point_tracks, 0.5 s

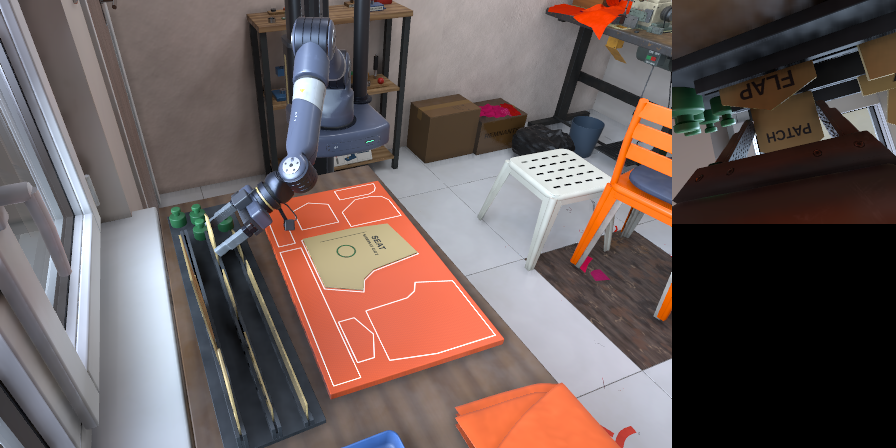R -259 26 1029, -79 61 3, 40 56 -73, 89. Base. Camera 1450, 0 -79 -61
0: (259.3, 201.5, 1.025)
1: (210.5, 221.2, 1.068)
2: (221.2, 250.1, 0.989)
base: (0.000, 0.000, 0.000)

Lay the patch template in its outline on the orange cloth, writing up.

0: (258.7, 195.2, 1.016)
1: (209.8, 216.7, 1.055)
2: (219.5, 242.5, 0.982)
